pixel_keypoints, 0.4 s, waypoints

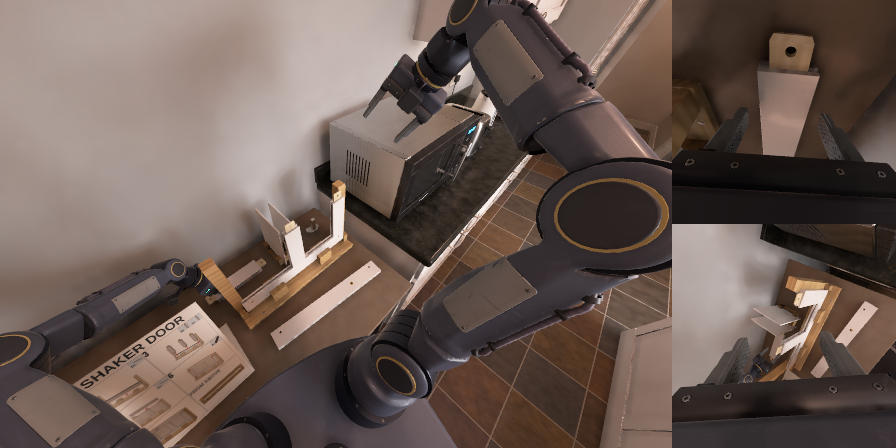R 109 -225 505, -42 30 86, 81 55 21, 80. L -419 224 838, 29 38 88, -71 -53 46, 79. Base. Head -29 49. Camera 1597, 0 -66 -75

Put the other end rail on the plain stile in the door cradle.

R587283500 L365583520384579517396605518 B500500500 E500500
